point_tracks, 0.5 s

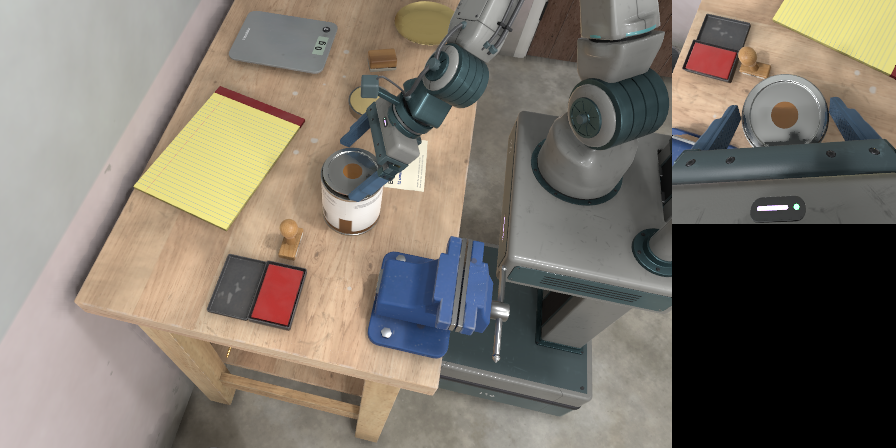R 28 -95 848, -60 48 64, -12 -85 52, 103. Camera 817, 0 -51 -86
0: (402.3, 121.2, 0.771)
1: (357.4, 196.1, 0.816)
2: (347.3, 136.6, 0.880)

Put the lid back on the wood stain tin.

0: (401.9, 123.3, 0.774)
1: (357.5, 199.6, 0.818)
2: (346.9, 137.0, 0.885)
